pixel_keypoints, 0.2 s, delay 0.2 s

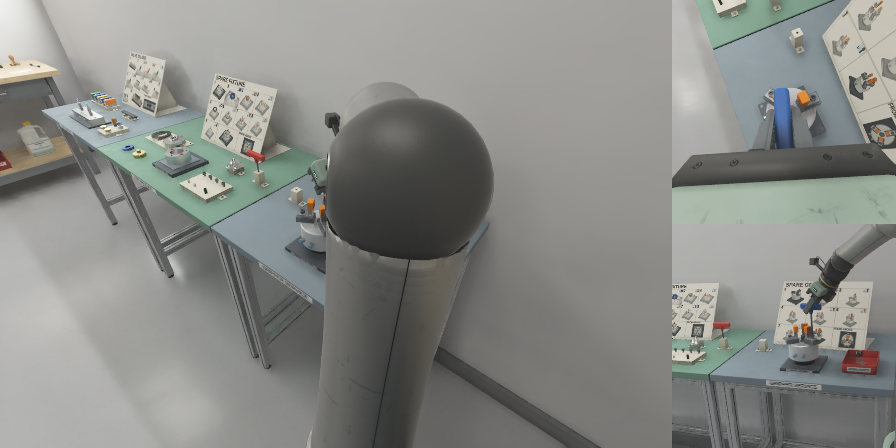R -27 -85 737, -33 28 90, 86 -31 41, 18. Camera 607, 0 -79 -61

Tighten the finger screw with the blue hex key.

R498391513482450499495444495
